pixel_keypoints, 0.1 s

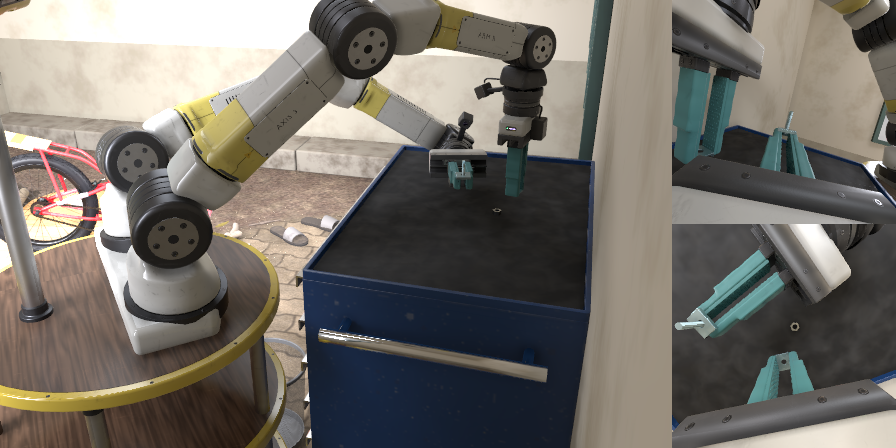R 336 -70 1281, 4 90 43, 50 -39 78, 18. L 235 -79 1260, -8 36 -93, -100 -1 8, 10. Camera 568, -3 -90 -43

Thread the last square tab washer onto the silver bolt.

R670314480664412486666407477 L620408500620435500630435500
